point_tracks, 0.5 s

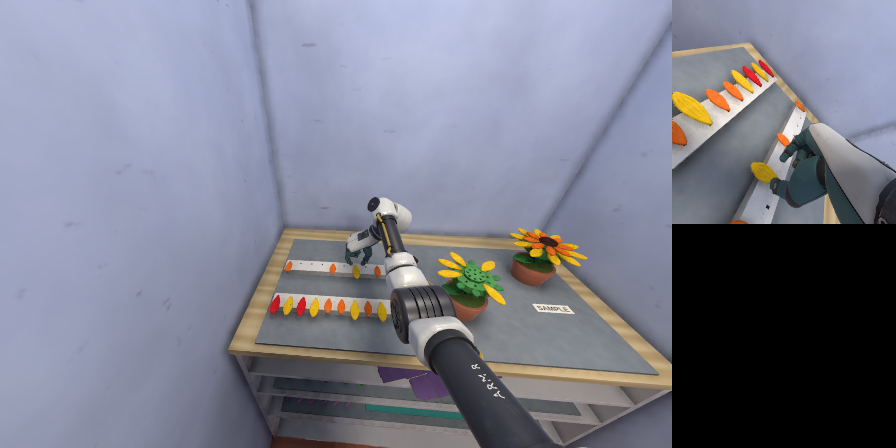R 73 134 785, -1 75 66, -100 -1 1, 14, tips 15 26 124, 16 67 125, 6 44 75, -10 40 66, -21 39 60. Base. Head -10 31. Camera 626, 0 -84 -55
0: (358.4, 237.0, 0.706)
1: (360.7, 261.5, 0.785)
2: (350.9, 261.3, 0.785)
3: (0.015, 0.026, 0.124)
4: (0.016, 0.067, 0.125)
5: (0.006, 0.044, 0.075)
6: (-0.010, 0.040, 0.066)
7: (-0.021, 0.039, 0.060)
base: (0.000, 0.000, 0.000)
head: (-0.172, 0.540)

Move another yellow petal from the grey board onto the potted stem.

0: (357.2, 239.6, 0.711)
1: (360.5, 263.6, 0.790)
2: (349.6, 263.5, 0.790)
3: (0.016, 0.023, 0.124)
4: (0.015, 0.070, 0.125)
head: (-0.171, 0.540)
